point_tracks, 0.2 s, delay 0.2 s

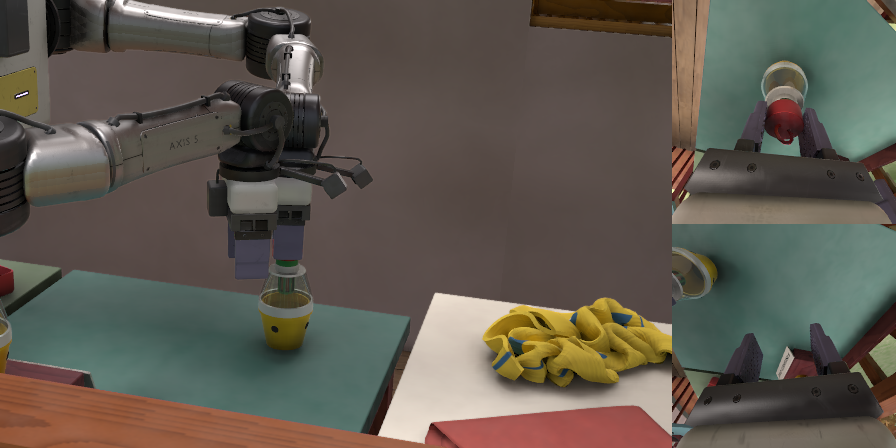R -105 40 1201, -5 95 32, 21 32 -92, 60. L -66 27 1377, -5 95 32, 9 32 -94, 41. Base. Camera 616, 5 -95 -32
0: (248.7, 159.3, 1.162)
1: (242.6, 245.2, 1.238)
2: (251.3, 269.0, 1.164)
10: (289.4, 158.1, 1.338)
11: (287.3, 250.8, 1.348)
12: (285.4, 235.5, 1.406)
base: (0.000, 0.000, 0.000)

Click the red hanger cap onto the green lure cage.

0: (248.8, 159.3, 1.162)
1: (242.7, 245.2, 1.238)
2: (251.4, 268.9, 1.164)
10: (289.3, 163.0, 1.341)
11: (287.2, 255.2, 1.352)
12: (285.4, 240.3, 1.407)
